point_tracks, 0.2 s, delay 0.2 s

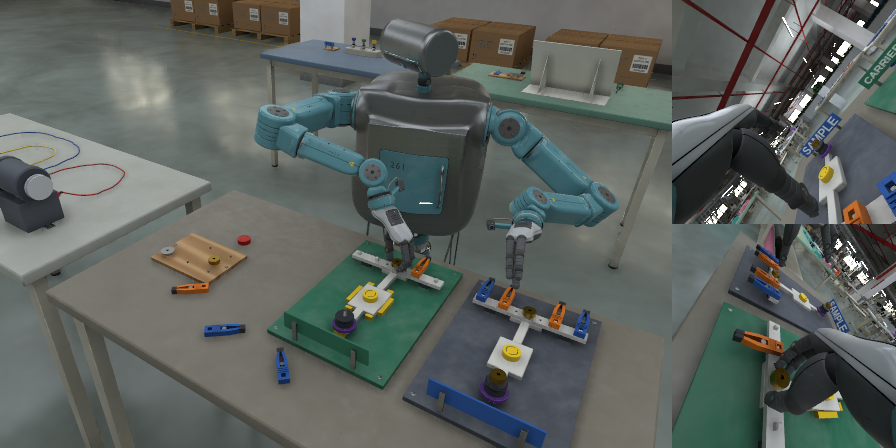R 148 91 1224, -3 85 52, 48 47 -74, 33, tips 15 23 124, 24 71 125, 7 70 126. L 370 114 1034, -15 96 -24, 38 28 88, 96, tips 15 12 123, 21 -106 124, 4 -106 125. Base. Camera 748, 2 -86 -51
0: (399.9, 218.0, 1.162)
1: (389.2, 254.5, 1.244)
2: (401.4, 265.8, 1.204)
3: (0.015, 0.023, 0.124)
4: (0.024, 0.071, 0.125)
5: (0.007, 0.070, 0.126)
10: (517.3, 222.3, 1.063)
11: (515.3, 282.7, 1.085)
12: (511.9, 272.5, 0.983)
13: (0.015, 0.012, 0.123)
14: (0.021, -0.106, 0.124)
15: (0.004, -0.106, 0.125)
base: (0.000, 0.000, 0.000)

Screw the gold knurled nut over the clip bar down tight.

0: (399.5, 217.9, 1.159)
1: (385.2, 257.2, 1.231)
2: (405.3, 263.3, 1.211)
3: (0.015, 0.022, 0.125)
5: (0.006, 0.070, 0.126)
10: (517.3, 222.2, 1.063)
11: (515.3, 282.6, 1.085)
12: (512.0, 272.4, 0.983)
